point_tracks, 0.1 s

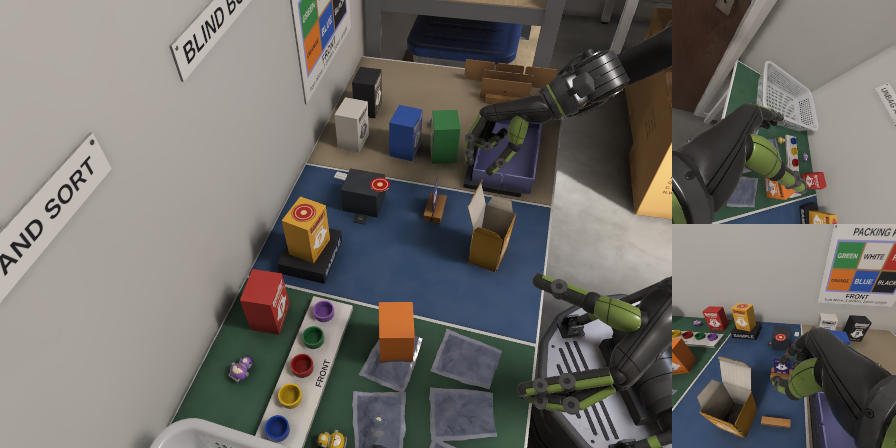R 246 -104 935, -37 87 32, -86 -45 24, 11, tips 15 28 124, 15 66 125, 7 44 74, -10 40 66, -22 39 60. L 213 117 583, -89 -8 44, 24 -92 33, 96, tips 15 12 123, 21 -106 124, 4 -106 125, -13 -107 122, -28 -104 102. Base. Camera 789, -7 -65 -75
0: (513.4, 94.6, 0.897)
1: (488.9, 165.8, 0.931)
2: (471.7, 158.0, 0.939)
3: (0.015, 0.028, 0.124)
4: (0.015, 0.066, 0.125)
5: (0.007, 0.044, 0.074)
6: (-0.010, 0.040, 0.066)
7: (-0.022, 0.039, 0.060)
10: (668.4, 354.8, 0.530)
11: (542.9, 282.0, 0.602)
12: (529.7, 389.8, 0.564)
13: (0.015, 0.012, 0.123)
14: (0.021, -0.106, 0.124)
15: (0.004, -0.106, 0.125)
16: (-0.013, -0.107, 0.122)
17: (-0.028, -0.104, 0.102)
base: (0.000, 0.000, 0.000)

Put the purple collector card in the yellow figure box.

0: (482.0, 82.1, 0.929)
1: (468.9, 153.3, 0.960)
2: (451.5, 148.3, 0.968)
4: (0.016, 0.066, 0.125)
7: (-0.021, 0.039, 0.060)
10: (668.1, 354.4, 0.530)
11: (542.6, 281.6, 0.602)
12: (529.5, 389.4, 0.564)
